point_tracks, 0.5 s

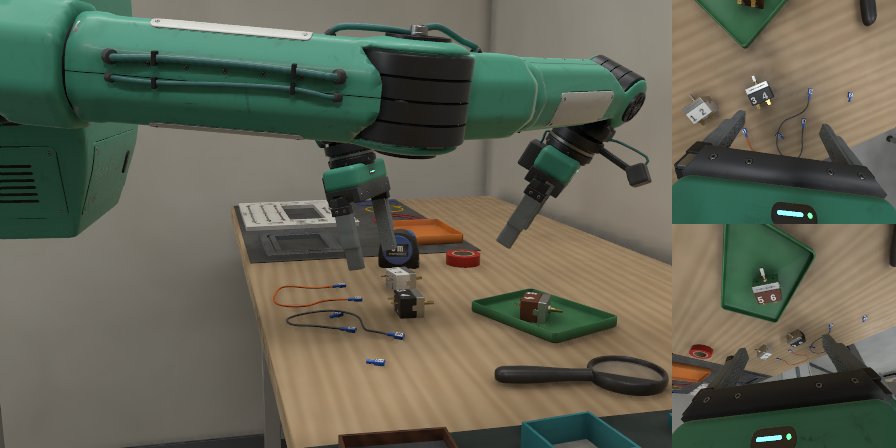R 245 5 961, -44 81 38, -42 19 -89, 110. L 50 36 975, 22 97 10, -42 19 -89, 110. Camera 1150, -1 -98 -20
0: (565.5, 151.1, 0.915)
1: (524.4, 217.7, 1.018)
2: (506.0, 236.9, 0.903)
10: (352.8, 163.9, 0.963)
11: (352.8, 260.6, 0.917)
12: (388.3, 239.7, 1.032)

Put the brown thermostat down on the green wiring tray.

done
